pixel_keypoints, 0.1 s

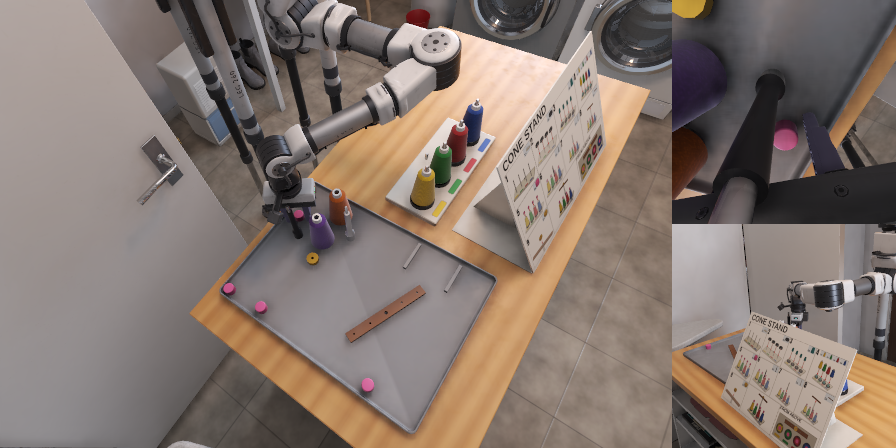R -92 -19 950, 11 50 86, -99 6 9, 37. Base. Camera 820, -11 -50 -86

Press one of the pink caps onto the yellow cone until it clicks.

R451444501466487502458488499 B500500500
